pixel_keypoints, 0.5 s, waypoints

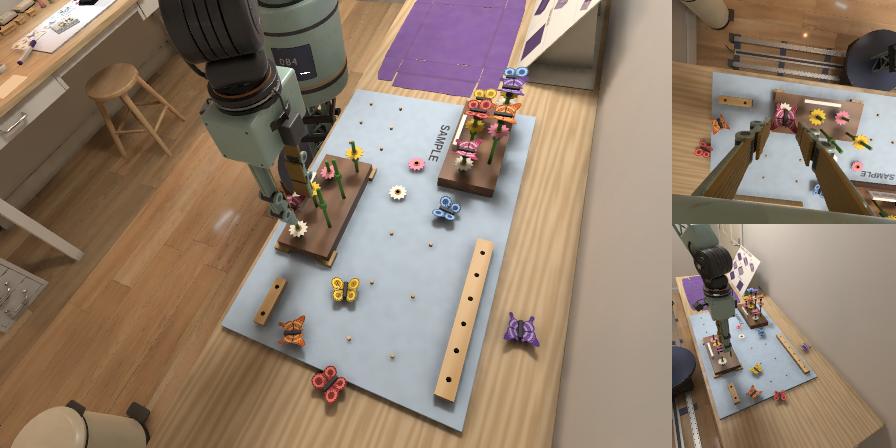R -77 -44 679, 16 53 84, 40 -81 43, 52. Base. Camera 1531, -15 -53 -83

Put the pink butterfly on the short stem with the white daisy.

R441410532452495529467453525 B500500500
